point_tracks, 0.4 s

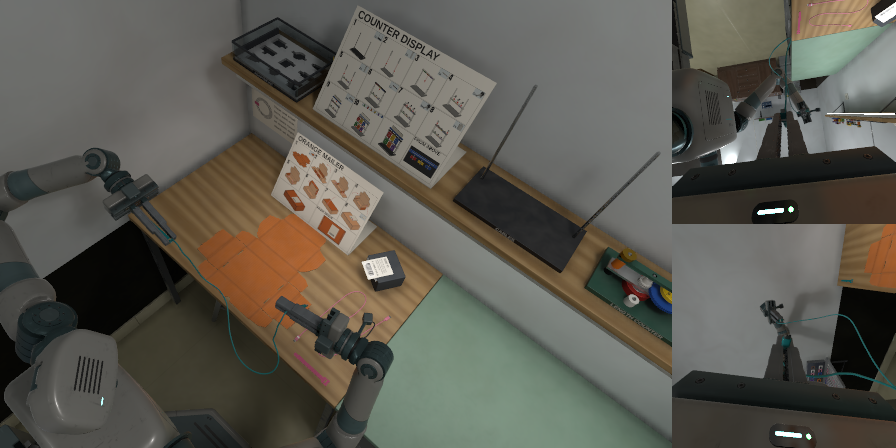R -131 194 1078, -85 -46 24, -19 71 68, 4. L -429 35 1135, 67 74 -1, 65 -58 48, 11. Base. Camera 2308, 11 -56 -82
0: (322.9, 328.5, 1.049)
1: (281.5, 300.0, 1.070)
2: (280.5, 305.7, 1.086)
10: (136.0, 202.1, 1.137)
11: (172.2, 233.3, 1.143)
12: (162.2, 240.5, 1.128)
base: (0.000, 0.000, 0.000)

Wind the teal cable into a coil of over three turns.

0: (327.7, 312.1, 0.976)
1: (284.7, 279.4, 0.995)
2: (283.4, 284.3, 1.009)
10: (155.9, 222.3, 1.239)
11: (185.1, 254.7, 1.247)
12: (179.0, 258.8, 1.238)
